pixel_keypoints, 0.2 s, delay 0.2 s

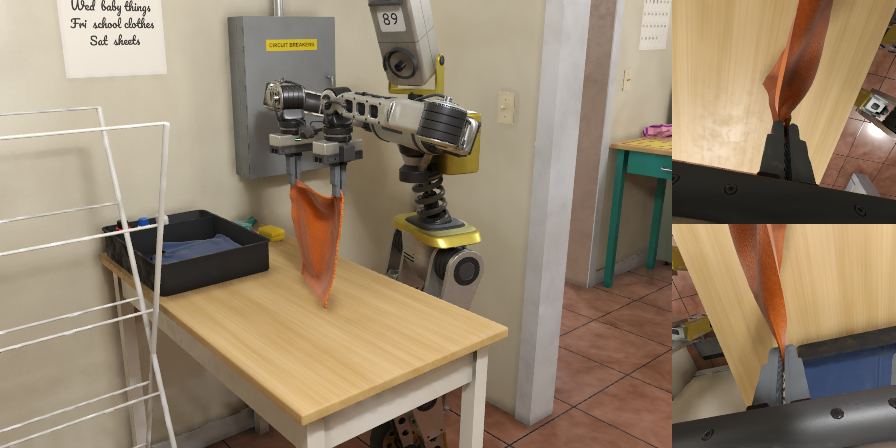R -107 -114 1638, 2 96 28, -79 18 -58, 4. L 6 -77 1497, 1 96 28, 80 -18 58, 3. Base. Camera 631, -1 -96 -28

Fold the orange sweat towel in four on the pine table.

R453354492457424491452425494 L498364491500439490495441493
